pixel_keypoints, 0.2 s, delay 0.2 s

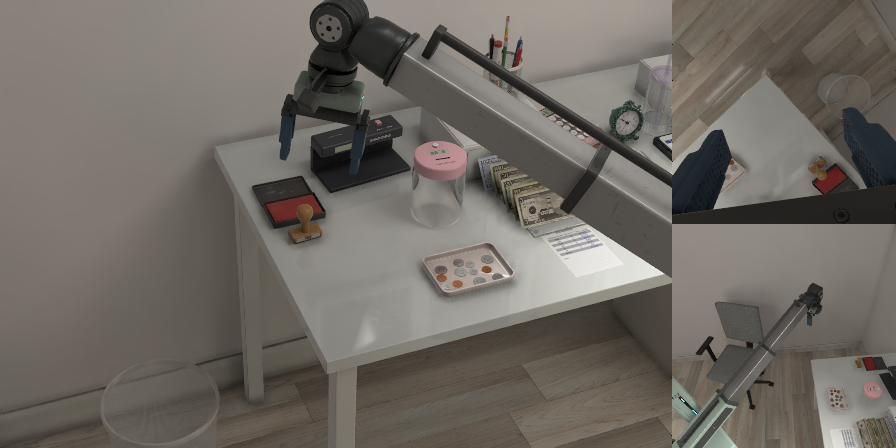R -24 -100 1656, -13 82 55, -98 -20 7, 94. Camera 1353, 1 -79 -61

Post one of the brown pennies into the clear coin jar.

R539285519560377540492391509
